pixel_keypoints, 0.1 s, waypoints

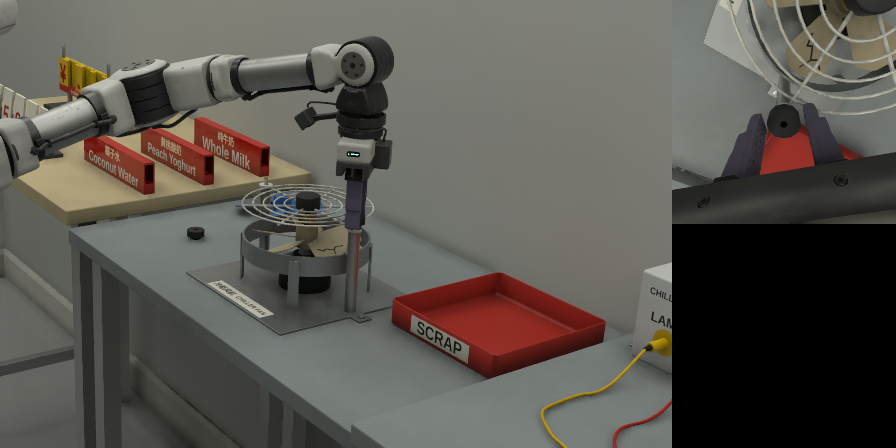R 28 -12 1612, -5 94 33, 17 -31 93, 37. Camera 667, 5 -94 -33

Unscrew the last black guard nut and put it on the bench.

R523366500516492506520480495
